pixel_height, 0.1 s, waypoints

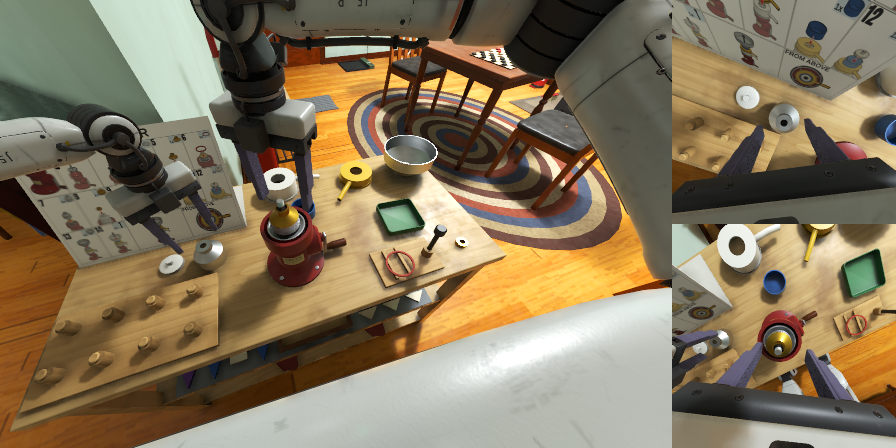R -95 291 295, 0 100 1, 95 0 -30, 79. L -329 428 303, 0 100 0, 66 0 75, 75. Base. Head -15 52. Camera 521, 0 78 62, 100 0 0

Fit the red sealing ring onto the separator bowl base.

R318193242500487500500 L194235094 B500500500 E498500
